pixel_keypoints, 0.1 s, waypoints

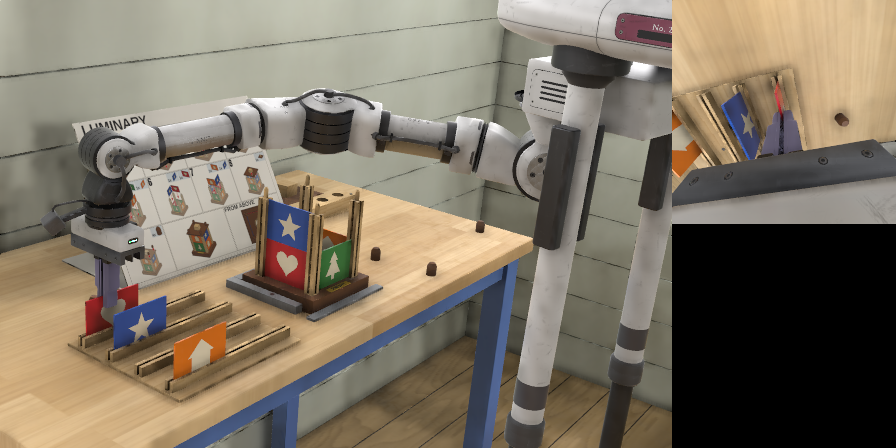R -343 110 1414, -8 94 32, -79 -26 55, 2. Base. Camera 1509, 7 -94 -33

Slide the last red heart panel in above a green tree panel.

R272494500276610501268604499 B500500500
